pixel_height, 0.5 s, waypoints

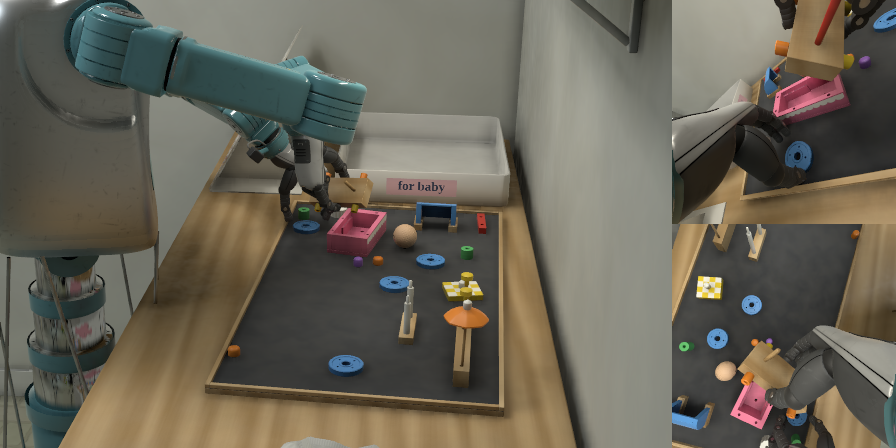R 14 661 1824, 51 67 54, -27 72 -64, 27, tips 14 18 124, 15 75 125, 6 45 63. L -45 749 1946, 1 100 1, -97 1 -22, 54, tips 15 -12 124, 24 -81 125, 6 -81 125. Base. Camera 791, 0 37 93, 100 -1 0

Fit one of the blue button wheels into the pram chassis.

R339190130500500501484t501520496i502480495m500500500 L306222022500500500501t500500500i500500500m500501500 B500500500
